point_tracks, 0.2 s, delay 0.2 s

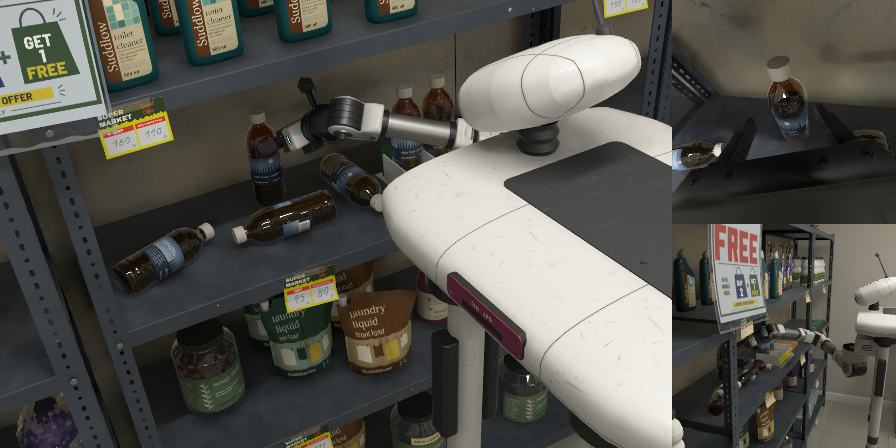R -120 -180 1622, -61 9 78, 67 -46 58, 81. Base. Camera 1881, -10 -84 -54
0: (311.8, 126.6, 1.528)
1: (260.6, 147.0, 1.592)
2: (295.1, 128.1, 1.651)
base: (0.000, 0.000, 0.000)

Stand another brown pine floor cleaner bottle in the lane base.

0: (305.4, 133.2, 1.594)
1: (255.4, 165.4, 1.642)
2: (289.0, 141.3, 1.721)
